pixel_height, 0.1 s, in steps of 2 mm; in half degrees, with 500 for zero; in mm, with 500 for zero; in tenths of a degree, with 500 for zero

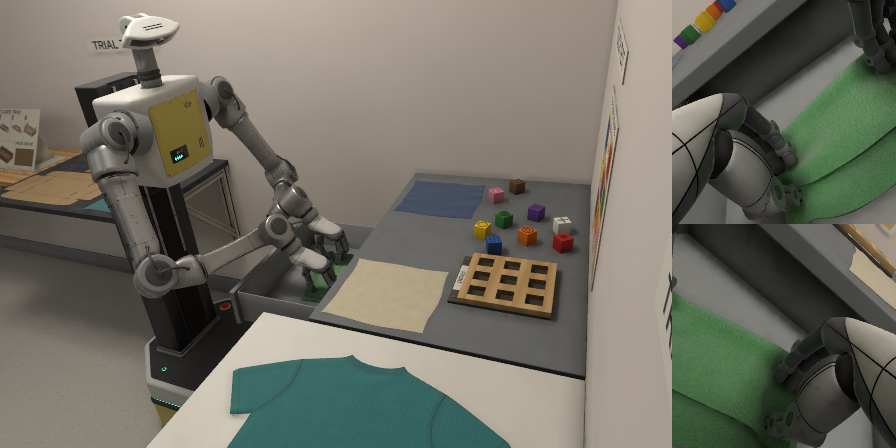R -136 855 1213, 2 100 -1, 95 -2 -33, 32, tips 15 26 134, 24 75 136, 7 75 135, -11 75 131. L -101 857 1375, 5 100 -2, -93 5 36, 19, tips 15 -29 134, 25 -64 136, 6 -65 135, -11 -64 131. Base. Camera 1528, -5 47 88, 99 11 0

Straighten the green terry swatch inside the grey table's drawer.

R321288336500500500501t500499501i500500500m500501500r500500500 L333259334500500500491t501495500i500506500m500504500r500505500 B500500500
